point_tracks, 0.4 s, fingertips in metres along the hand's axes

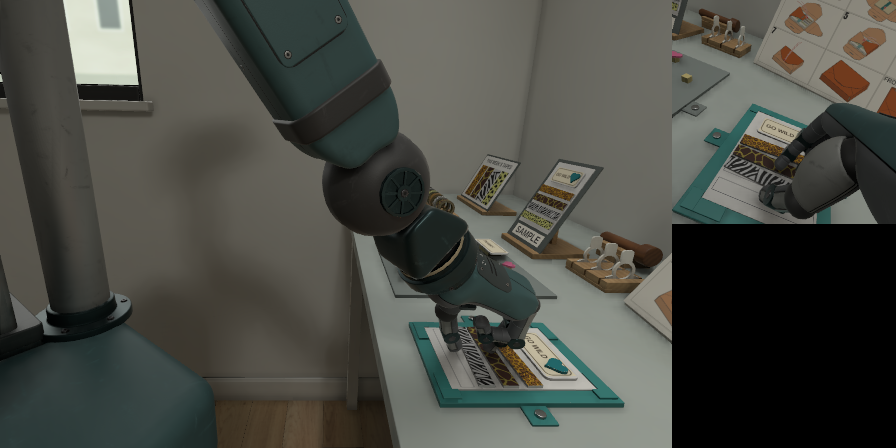R 147 125 404, 2 78 63, 100 3 -7, 11, tips 15 29 124, 16 65 126, 6 44 74. Base. Camera 1107, 2 -96 -28
0: (501.5, 260.0, 0.329)
1: (457.9, 340.1, 0.405)
2: (487.6, 341.6, 0.403)
3 thumb: (0.015, 0.029, 0.124)
4 index: (0.016, 0.065, 0.126)
5 middle: (0.006, 0.044, 0.074)
base: (0.000, 0.000, 0.000)

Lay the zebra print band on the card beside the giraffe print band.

0: (502.3, 254.4, 0.327)
1: (462.2, 336.1, 0.403)
2: (484.1, 337.2, 0.401)
3 thumb: (0.015, 0.034, 0.124)
4 index: (0.016, 0.058, 0.126)
5 middle: (0.006, 0.044, 0.073)
